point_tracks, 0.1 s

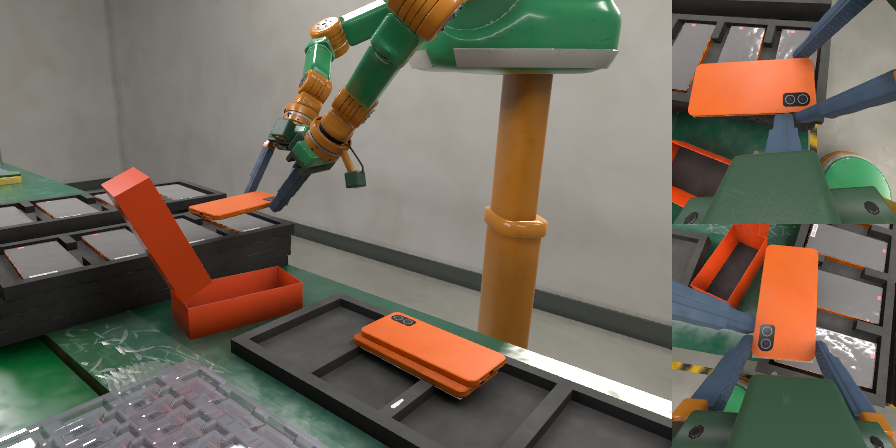R -124 -54 916, -37 90 -22, -80 -19 57, 75. L -99 -34 867, -56 62 55, 56 -21 80, 0. Camera 331, 1 -96 -27
0: (292.1, 135.6, 0.942)
1: (286.0, 197.1, 0.889)
2: (248.0, 189.1, 0.943)
10: (314.4, 154.2, 0.801)
11: (280.6, 201.8, 0.875)
12: (273.0, 203.9, 0.859)

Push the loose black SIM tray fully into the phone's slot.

0: (293.8, 135.7, 0.941)
1: (287.0, 196.5, 0.889)
2: (252.2, 190.2, 0.936)
10: (312.5, 153.6, 0.803)
11: (278.5, 200.5, 0.878)
12: (270.9, 202.5, 0.862)
